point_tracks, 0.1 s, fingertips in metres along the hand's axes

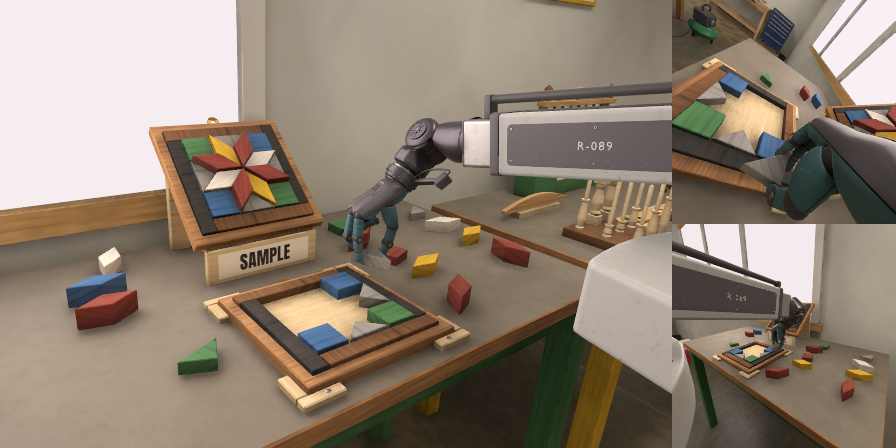R 60 51 934, -5 95 30, -94 5 -34, 29, tips 15 21 122, 25 71 124, 6 60 121, -8 28 65, -17 31 57. Base. Camera 1281, 5 -94 -34
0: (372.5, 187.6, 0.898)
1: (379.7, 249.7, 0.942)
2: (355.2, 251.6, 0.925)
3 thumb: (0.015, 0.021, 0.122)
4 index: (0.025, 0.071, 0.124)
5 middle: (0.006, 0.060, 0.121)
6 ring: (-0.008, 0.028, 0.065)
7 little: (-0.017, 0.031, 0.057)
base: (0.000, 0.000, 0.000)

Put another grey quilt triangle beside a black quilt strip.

0: (361.1, 196.4, 0.855)
1: (365.4, 261.4, 0.897)
2: (348.0, 263.8, 0.881)
3 thumb: (0.017, 0.034, 0.119)
4 index: (0.022, 0.058, 0.121)
6 ring: (-0.008, 0.028, 0.064)
7 little: (-0.016, 0.031, 0.057)
